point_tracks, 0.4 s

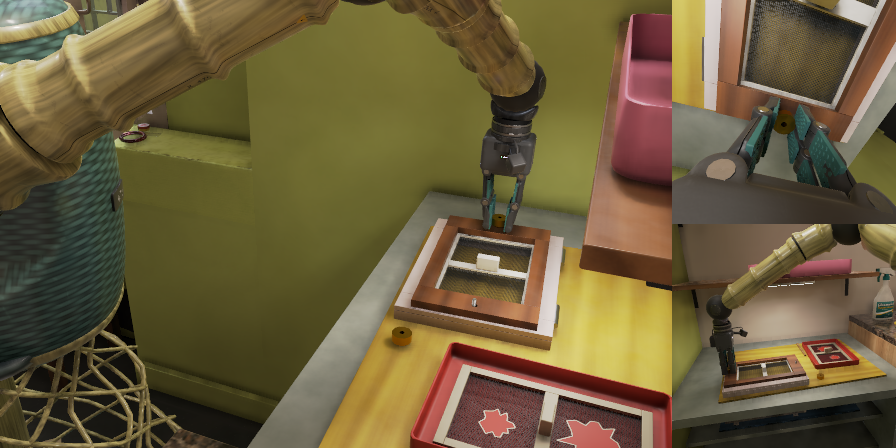R 284 -15 1137, 0 89 45, -93 -16 32, 23. Camera 564, 0 -89 -45
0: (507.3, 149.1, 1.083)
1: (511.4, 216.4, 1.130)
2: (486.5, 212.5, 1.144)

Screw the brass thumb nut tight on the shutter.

0: (506.7, 147.9, 1.083)
1: (514.6, 215.8, 1.129)
2: (482.3, 210.7, 1.146)
